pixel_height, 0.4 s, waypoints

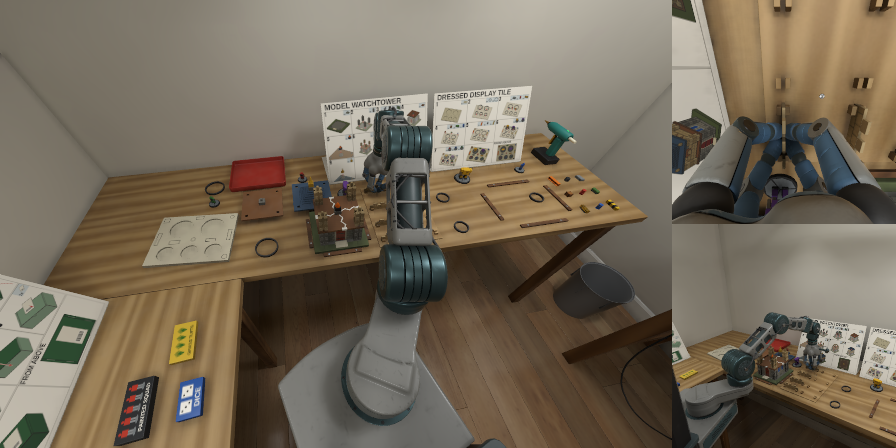R 156 680 764, 0 100 0, -58 0 -82, 7, tips 0 -14 157, 12 0 157, 0 12 157, -14 0 156. Base. Camera 706, 0 76 65, 100 0 0

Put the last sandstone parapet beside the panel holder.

R375187024500500500516t500491500i511500500m500510500r492500500
